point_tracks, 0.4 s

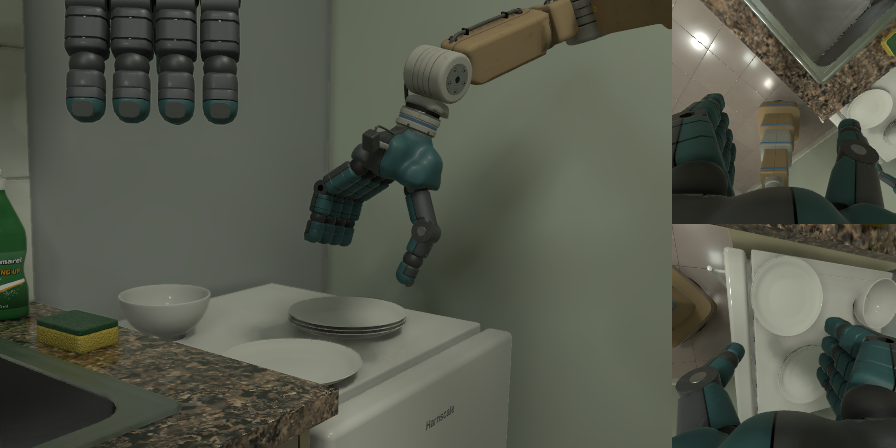R 45 33 1028, -37 92 13, -77 -38 52, 115, tips 0 -74 181, 43 67 183, 14 67 183, -14 67 183, -43 67 183. L -132 -102 552, -1 99 13, -14 -13 98, 156, tips 0 97 180, 43 -93 183, 14 -93 183, -14 -93 183, -43 -93 183. Camera 1203, 2 -99 -14
0: (397.5, 169.2, 1.012)
1: (404.1, 265.0, 0.993)
2: (330.8, 228.3, 1.063)
3: (0.000, -0.074, 0.181)
4: (0.043, 0.067, 0.183)
5: (0.014, 0.067, 0.183)
6: (-0.014, 0.067, 0.183)
7: (-0.043, 0.067, 0.183)
10: (163.1, -68.9, 0.536)
11: (175.3, 96.7, 0.638)
12: (153.6, 85.3, 0.465)
13: (0.000, 0.097, 0.180)
14: (0.043, -0.093, 0.183)
15: (0.014, -0.093, 0.183)
16: (-0.014, -0.093, 0.183)
17: (-0.043, -0.093, 0.183)

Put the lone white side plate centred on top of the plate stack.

0: (398.0, 172.7, 1.007)
1: (398.7, 263.5, 1.016)
2: (335.3, 236.0, 1.034)
3: (0.000, -0.057, 0.181)
4: (0.043, 0.047, 0.184)
5: (0.014, 0.047, 0.184)
6: (-0.014, 0.047, 0.184)
7: (-0.043, 0.047, 0.184)
10: (163.1, -69.2, 0.535)
11: (175.3, 96.6, 0.637)
12: (153.6, 85.2, 0.464)
